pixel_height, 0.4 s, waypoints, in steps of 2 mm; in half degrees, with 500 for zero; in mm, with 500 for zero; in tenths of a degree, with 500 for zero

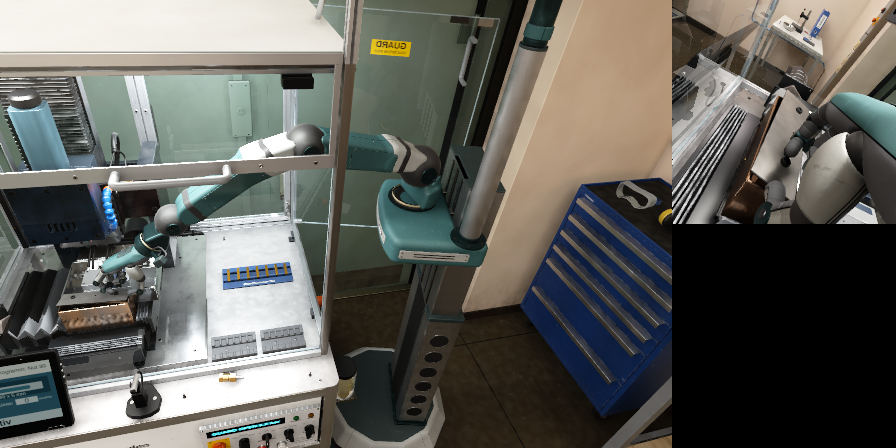R -467 812 710, -10 97 -24, -99 -12 -10, 17, tips 17 24 107, 17 68 107, 7 45 63. Base. Camera 1958, 4 62 79, 100 -7 0

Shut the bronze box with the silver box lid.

R119296570500500500485t501512497i503488494m500500500 B500500500
